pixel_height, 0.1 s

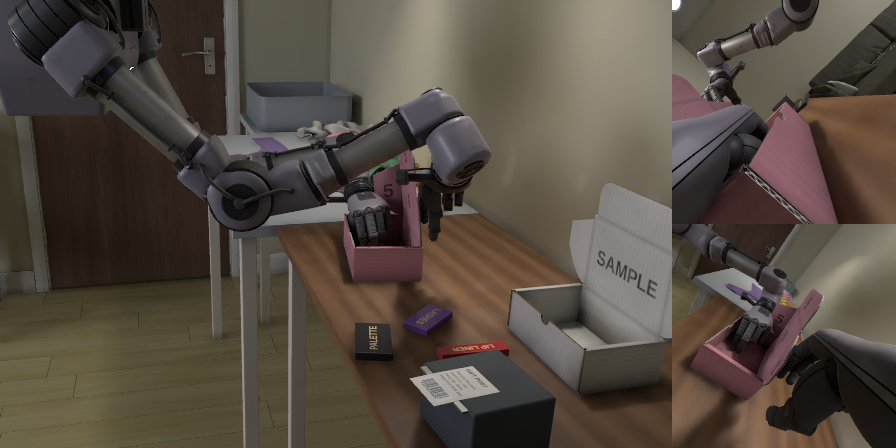R 172 377 1114, 4 97 25, -3 -25 97, 36, tips 15 21 124, 23 72 126, 5 73 125, -11 40 66, -27 38 60. L 77 494 1266, 20 84 -50, -7 52 85, 0, tips 15 -49 121, 21 -54 127, 5 -50 126, -11 -41 61, -27 -39 55. Base. Camera 508, 1 32 95, 100 -3 0

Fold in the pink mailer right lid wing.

R414226124509507489501t501500500i500501500m500500500r500500500l500500500 L366259003501500501500t501501501i499510497m500506498r500500501l500500501 B500500500
